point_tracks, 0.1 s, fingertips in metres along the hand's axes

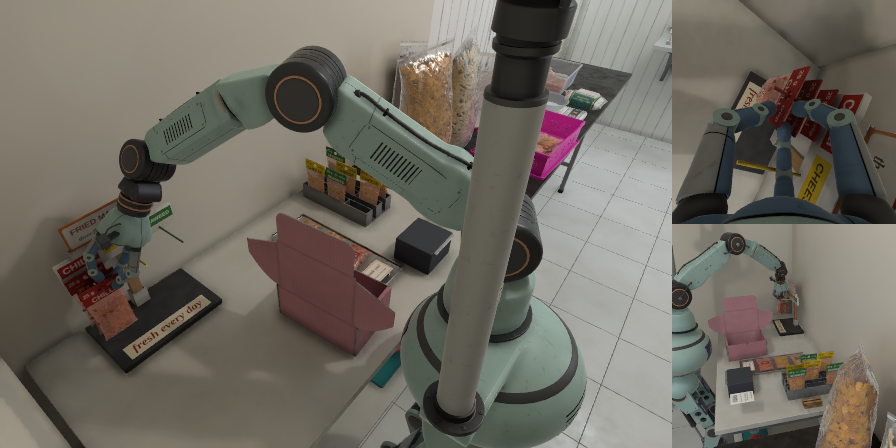R -443 104 868, -41 87 27, -78 -49 38, 22, tips 0 -19 147, 16 10 146, -16 10 147. Base. Camera 837, 1 -78 -62
0: (127.4, 222.8, 0.835)
1: (116.8, 281.5, 0.860)
2: (104.4, 270.2, 0.876)
3 thumb: (0.000, -0.019, 0.147)
4 index: (0.016, 0.010, 0.146)
5 middle: (-0.016, 0.010, 0.147)
base: (0.000, 0.000, 0.000)

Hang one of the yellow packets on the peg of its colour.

0: (129.2, 215.8, 0.830)
1: (118.5, 275.1, 0.855)
2: (106.0, 263.8, 0.871)
4 index: (0.017, 0.010, 0.146)
